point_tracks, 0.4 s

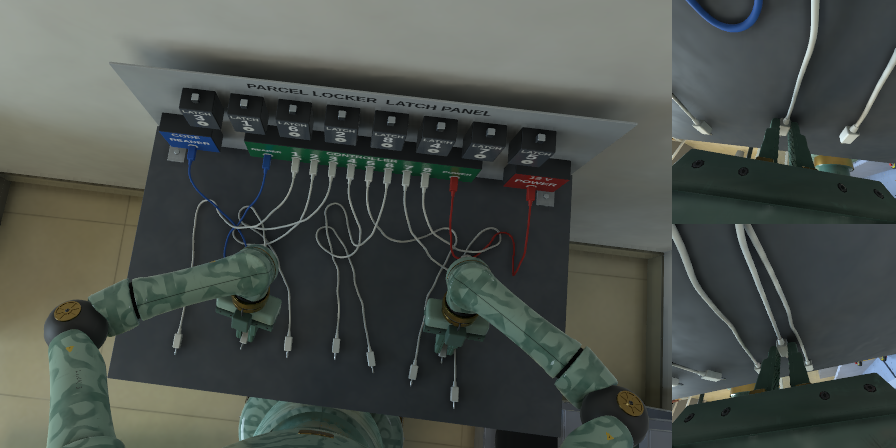R 212 240 1158, -8 67 74, 99 16 -4, 13. L -177 214 1169, -16 65 74, 95 32 -7, 13. Base. Camera 1203, 0 -21 -98
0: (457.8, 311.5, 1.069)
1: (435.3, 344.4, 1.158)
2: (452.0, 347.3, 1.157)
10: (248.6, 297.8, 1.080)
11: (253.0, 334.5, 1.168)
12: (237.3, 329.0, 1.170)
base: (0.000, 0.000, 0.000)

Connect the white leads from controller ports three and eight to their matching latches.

0: (456.8, 309.6, 1.017)
1: (431.0, 342.2, 1.107)
2: (441.2, 346.0, 1.105)
10: (247.7, 297.8, 1.024)
11: (256.4, 335.6, 1.112)
12: (245.8, 334.4, 1.112)
